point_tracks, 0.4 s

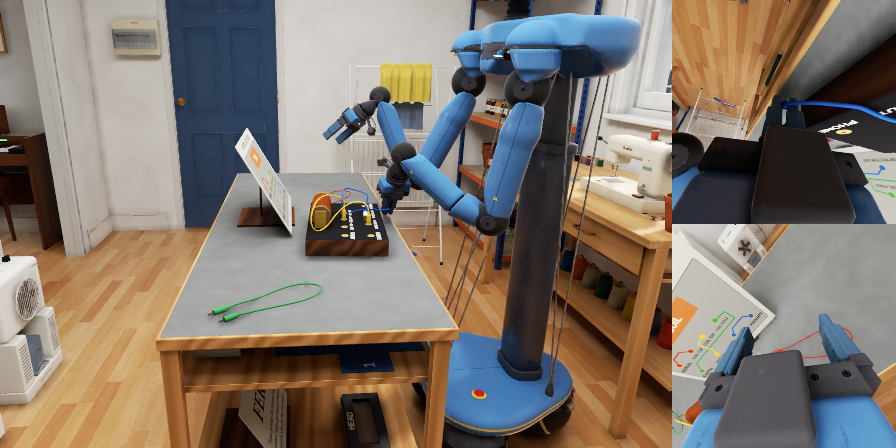R -9 -319 1843, -74 58 34, 43 1 90, 94. L 169 -48 1653, -15 72 67, -94 9 -31, 11. Base. Camera 493, 1 -95 -31
0: (357.0, 115.2, 1.802)
1: (325.6, 133.8, 1.792)
2: (339.0, 139.0, 1.895)
10: (394.6, 180.2, 1.573)
11: (382.0, 209.0, 1.649)
12: (390.4, 208.2, 1.658)
base: (0.000, 0.000, 0.000)

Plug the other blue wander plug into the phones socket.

0: (357.0, 115.1, 1.802)
1: (325.6, 133.8, 1.792)
2: (339.0, 139.0, 1.895)
10: (403.4, 163.8, 1.567)
11: (389.3, 192.5, 1.644)
12: (395.2, 193.7, 1.647)
